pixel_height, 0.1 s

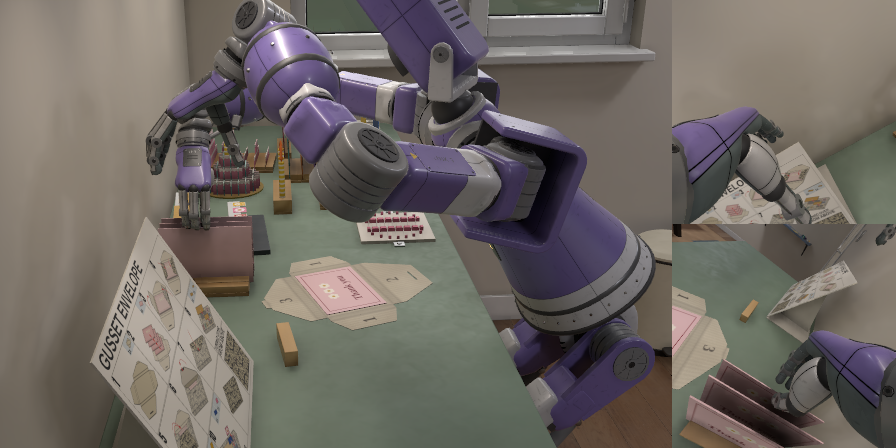R -255 587 1479, 0 100 4, 6 4 -100, 13, tips 15 33 124, 21 61 125, 4 61 125, -12 61 122. L -206 377 1186, 0 100 0, 99 0 13, 96, tips 15 12 123, 21 -106 124, 4 -106 125, -13 -107 122. Base. Camera 730, 0 37 93, 100 1 0

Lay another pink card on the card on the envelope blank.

R203227128500500500496t500503500i500496500m500497500r500495500 L197160353 B500500500
